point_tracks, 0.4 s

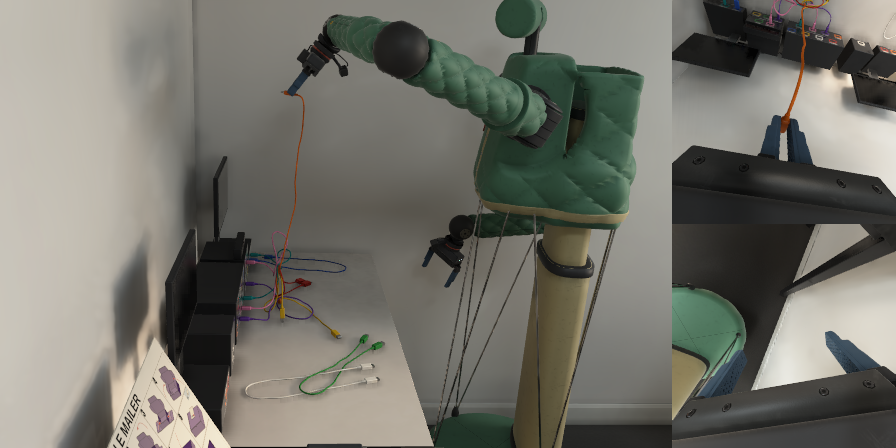R 366 182 2410, -35 82 46, -59 -57 57, 110. L -124 -377 1874, -63 75 21, 5 31 -95, 11. Base. Camera 889, 4 -95 -31
0: (449.7, 246.5, 2.355)
1: (447.8, 284.1, 2.373)
2: (423.6, 262.1, 2.447)
10: (317.6, 55.6, 1.848)
11: (291.2, 90.4, 1.859)
12: (291.3, 89.0, 1.888)
base: (0.000, 0.000, 0.000)

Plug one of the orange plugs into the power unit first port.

0: (449.5, 246.6, 2.353)
1: (447.6, 284.2, 2.371)
2: (423.5, 262.1, 2.445)
10: (310.8, 94.8, 1.837)
11: (286.9, 131.0, 1.855)
12: (287.0, 129.8, 1.874)
